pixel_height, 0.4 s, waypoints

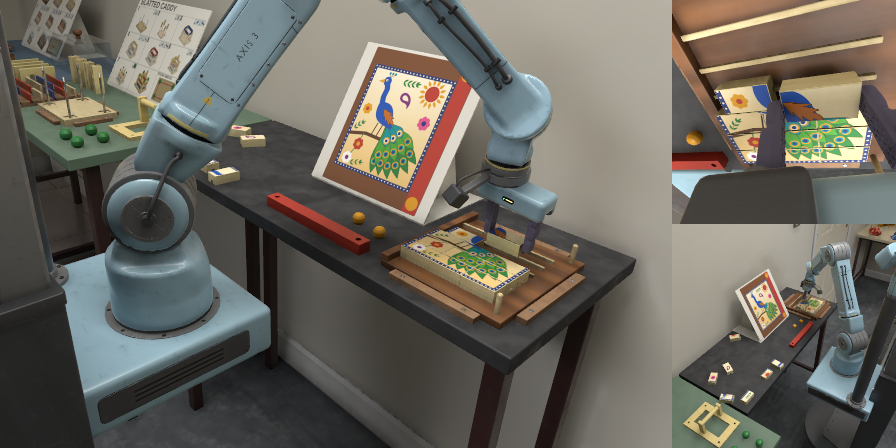R 258 377 771, 3 99 16, 69 10 -72, 55. Base. Camera 443, 2 45 90, 100 -4 0

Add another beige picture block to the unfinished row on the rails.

R490234053500500500490 B500500500
